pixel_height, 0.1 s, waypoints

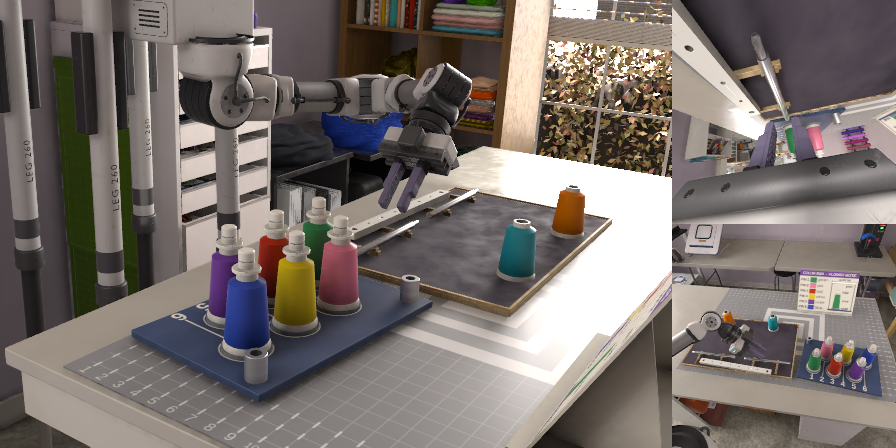R 104 358 1172, -38 71 -60, 84 -1 -55, 22. Base. Camera 436, 1 32 95, 100 -4 0

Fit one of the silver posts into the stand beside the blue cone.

R394209064501500500500 B500500500
